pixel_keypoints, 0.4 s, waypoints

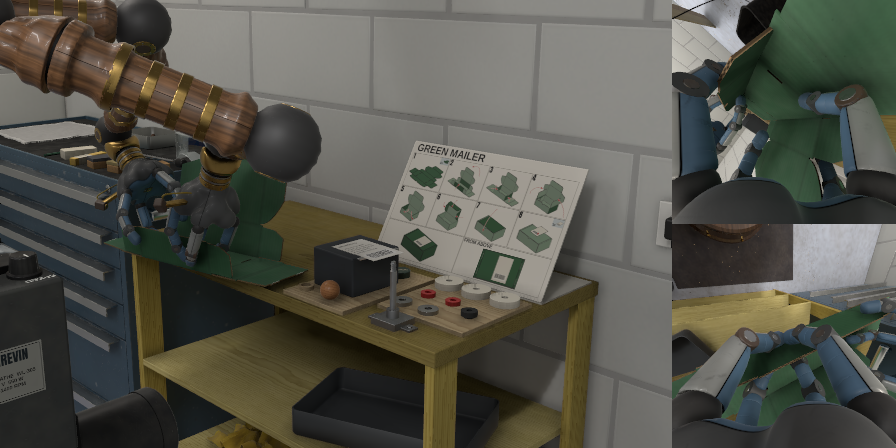R -286 64 1781, -30 80 52, 10 -52 85, 0, tips 0 -10 177, 13 -2 175, 1 10 177, -10 2 175. L -355 10 1936, 53 78 -32, -47 59 65, 72, tips 0 41 177, 94 0 179, 0 -50 179, -75 1 178. Base. Camera 573, 0 -96 -27

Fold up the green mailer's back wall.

R371473500356549502357542499t496525482i484505491m501457460r533497474 L311444500328528502345485497t500515505i487500501m500500500r504497501 B500500500
